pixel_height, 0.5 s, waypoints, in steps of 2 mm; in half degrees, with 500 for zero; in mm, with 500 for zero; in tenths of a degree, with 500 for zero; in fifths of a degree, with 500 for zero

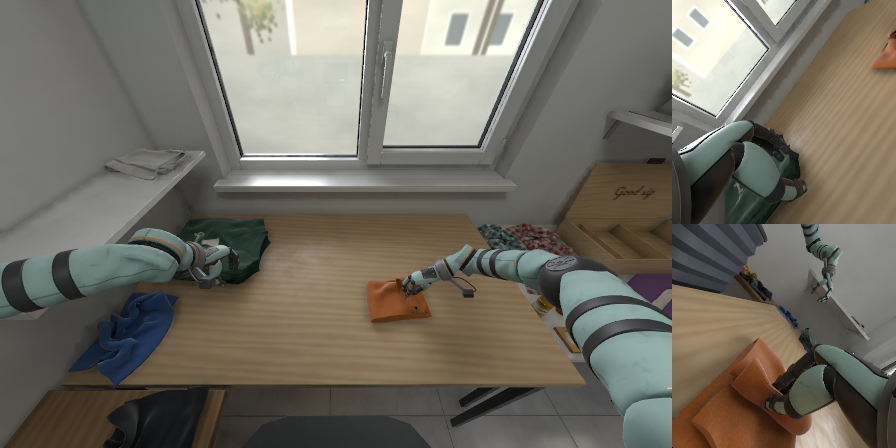R 230 633 395, -31 95 -1, -95 -31 -4, 5, tips 12 23 105, 17 40 105, 3 41 106. L -263 452 332, 0 100 0, -20 0 -98, 36, tips 13 -15 104, 17 -64 105, 3 -63 105. Base. Head 0 40. Camera 1533, 0 66 75, 100 0 0

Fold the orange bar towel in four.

R412290456500500514495t502523493i498487494m501491495 L227274540500500500501t500500500m500500500 B500500500
